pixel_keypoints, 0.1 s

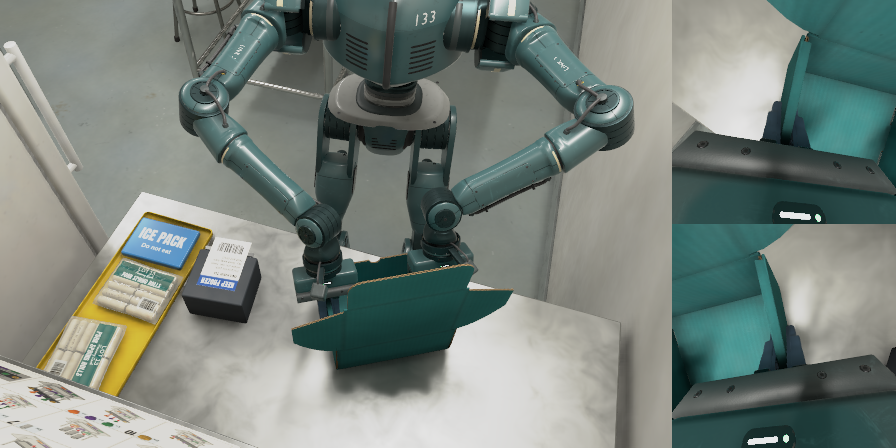R -10 184 1053, 9 87 49, -98 16 -10, 9. L 197 155 1074, 8 86 50, -98 16 -11, 9. Base. Camera 1005, -1 -60 -80

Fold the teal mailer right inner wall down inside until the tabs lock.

R486566499500643499488646499 L604541501595621501607618501
